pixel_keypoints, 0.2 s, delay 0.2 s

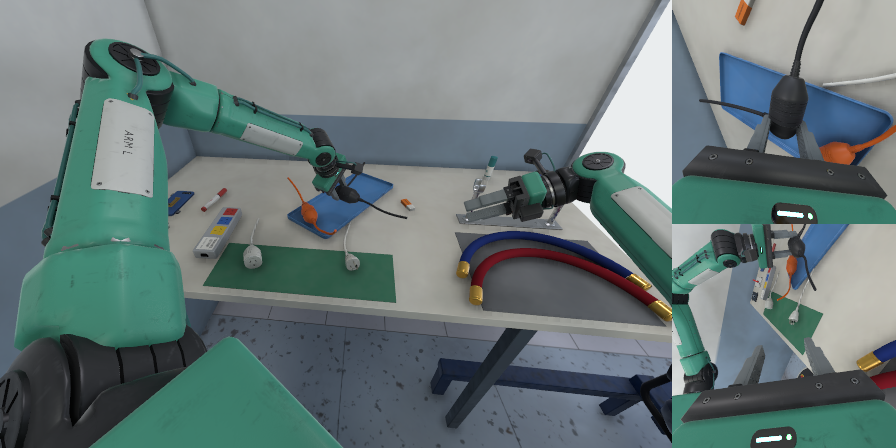R 290 -27 582, -88 27 40, 47 31 83, 59. L 10 -103 848, 26 39 88, -50 84 -23, 37. Camera 537, 0 -79 -62

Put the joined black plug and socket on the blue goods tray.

R700453500633469500635488500 L484418572490457563493450557
